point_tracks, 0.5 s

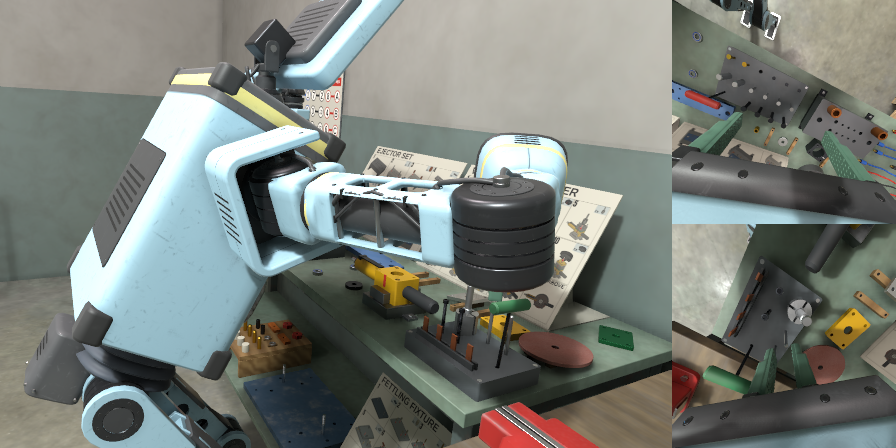R 259 108 814, -6 97 23, 29 -21 94, 22. L -131 -200 1404, -7 97 24, -65 -23 72, 110. Base. Camera 407, 7 -97 -24
0: (505.3, 217.3, 0.786)
1: (494.9, 293.8, 0.794)
2: (494.6, 285.1, 0.834)
10: (290.3, 107.6, 1.376)
11: (275.1, 148.7, 1.451)
12: (302.4, 154.4, 1.357)
base: (0.000, 0.000, 0.000)

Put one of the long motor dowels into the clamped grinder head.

0: (502.1, 241.5, 0.798)
1: (491.8, 316.6, 0.806)
2: (491.6, 307.0, 0.846)
10: (290.4, 107.6, 1.376)
11: (275.2, 148.8, 1.451)
12: (302.5, 154.5, 1.358)
